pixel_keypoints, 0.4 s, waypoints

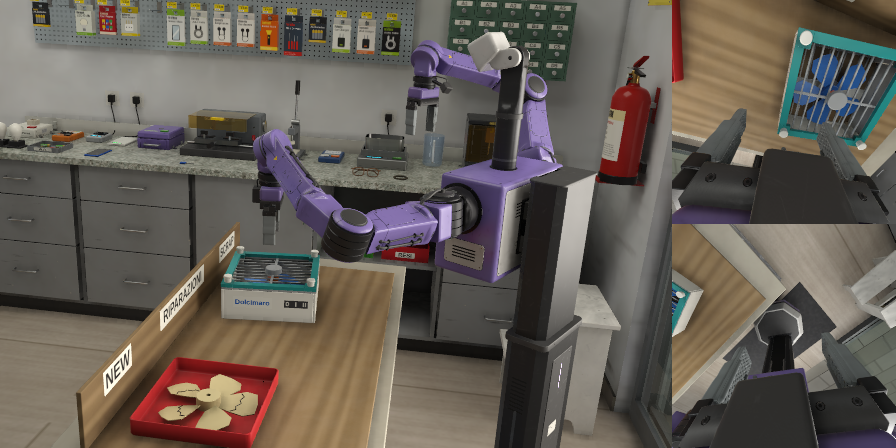R 251 -282 2012, -5 95 31, 66 -20 73, 94. L -158 22 1655, -5 95 30, 1 -30 95, 94. Base. Camera 787, 5 -95 -31

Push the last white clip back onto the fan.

done
